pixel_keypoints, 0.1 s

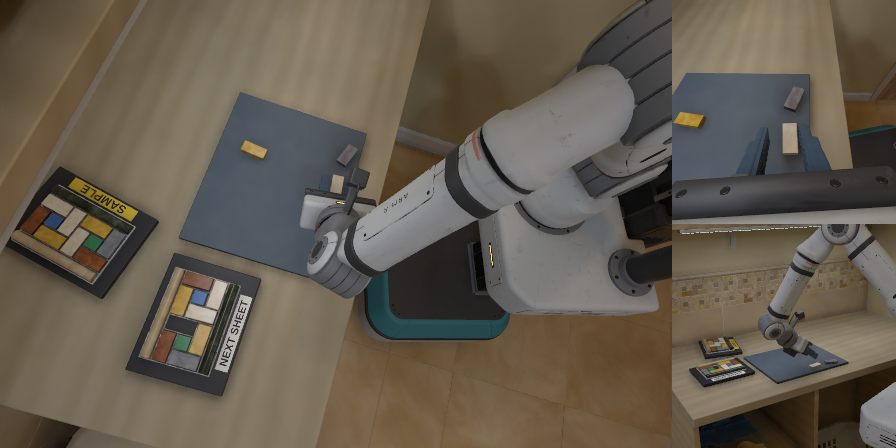R 1 -67 736, -2 -53 85, 98 16 13, 33. Camera 733, 16 -31 -94

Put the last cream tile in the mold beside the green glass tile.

R502490524488434523517444521
